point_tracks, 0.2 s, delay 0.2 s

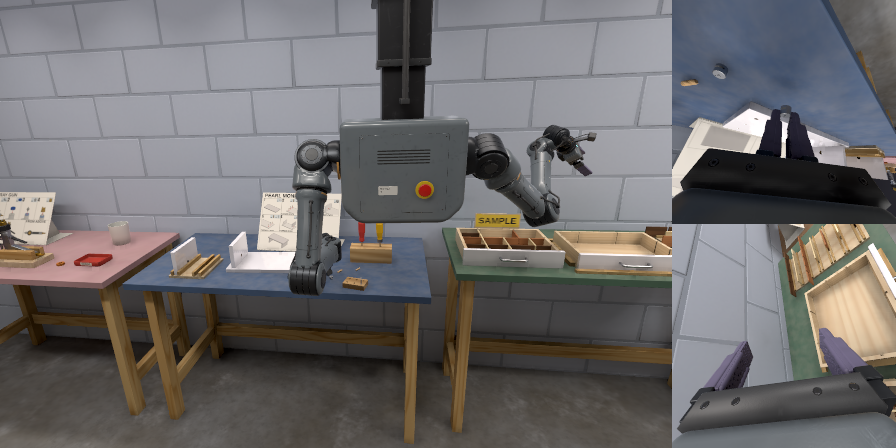R 973 -241 1527, 79 40 47, -9 83 -55, 94. L -109 189 1611, -26 57 78, -90 16 -42, 13. Base. Camera 748, -4 -95 -32
0: (567.2, 146.7, 1.471)
1: (578.9, 151.0, 1.559)
2: (586.6, 172.6, 1.496)
10: (315.3, 254.1, 1.517)
11: (305.1, 269.5, 1.604)
12: (312.4, 267.9, 1.618)
base: (0.000, 0.000, 0.000)

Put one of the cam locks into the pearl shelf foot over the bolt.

0: (567.0, 146.8, 1.471)
1: (578.7, 151.1, 1.559)
2: (586.4, 172.7, 1.496)
10: (300.6, 236.4, 1.539)
11: (295.7, 254.1, 1.627)
12: (300.5, 254.8, 1.629)
